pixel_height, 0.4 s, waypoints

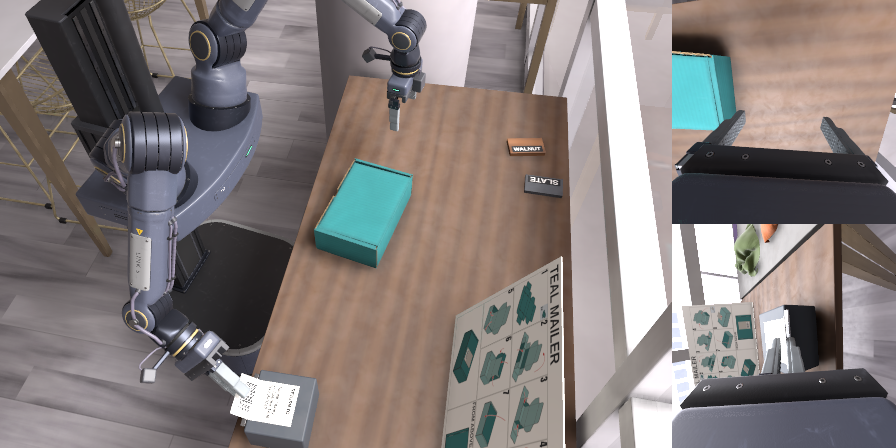R -223 1017 413, 69 54 -47, -56 82 11, 8. L 119 958 1094, 1 100 2, 42 -3 91, 110. Base. Camera 1112, -4 79 61, 100 5 0

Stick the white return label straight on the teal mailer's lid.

R239390095500500500492 L402109153 B500500500
